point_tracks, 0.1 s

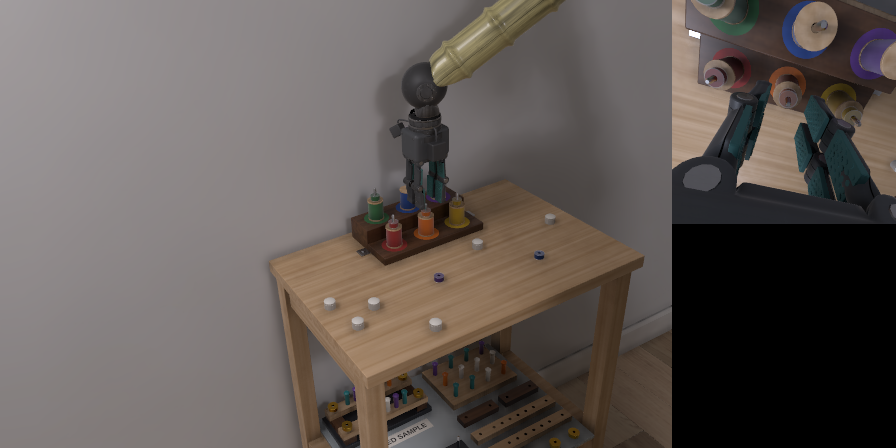R 185 -62 1389, 8 86 50, 88 -30 37, 36. Base. Camera 776, -8 -86 -50
0: (424.2, 139.0, 1.329)
1: (413.7, 196.9, 1.379)
2: (436.4, 189.2, 1.400)
base: (0.000, 0.000, 0.000)

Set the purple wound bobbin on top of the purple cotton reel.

0: (426.2, 139.9, 1.297)
1: (415.6, 199.2, 1.346)
2: (438.8, 191.3, 1.367)
